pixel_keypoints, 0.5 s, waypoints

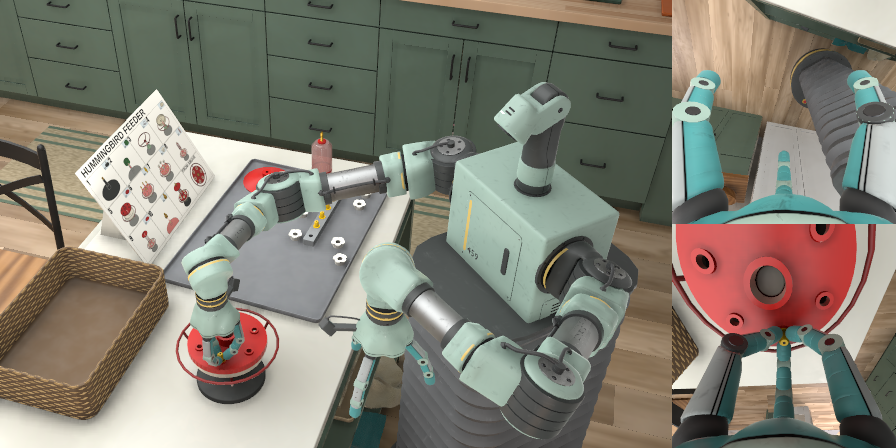R -234 263 1619, 1 78 63, 66 47 -59, 7, tips 0 -11 146, 10 6 147, -11 6 146. L 75 255 1340, -1 78 63, -47 -56 68, 142, tips 0 82 147, 71 -41 147, -71 -41 147. Base. Camera 1362, 1 -78 -63

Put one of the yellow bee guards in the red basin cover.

R378630500380686501388699499t500496500i503501500m498501500 L547650500520677500569777500 B500500500
